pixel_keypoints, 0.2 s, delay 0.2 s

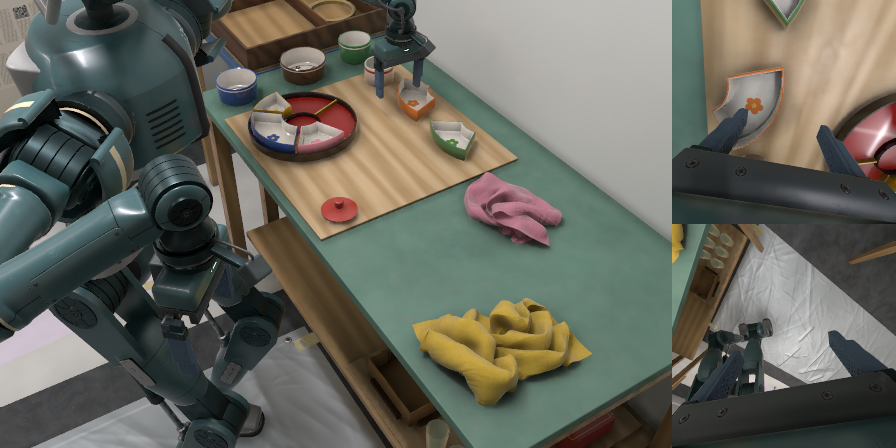R -153 121 855, 3 73 68, -23 67 -71, 110. L 147 -324 1689, 2 74 67, -89 32 -33, 90. Base. Camera 994, -3 -73 -68

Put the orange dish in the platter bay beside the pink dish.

R355545500 L580215513555286522599280505 B500500500
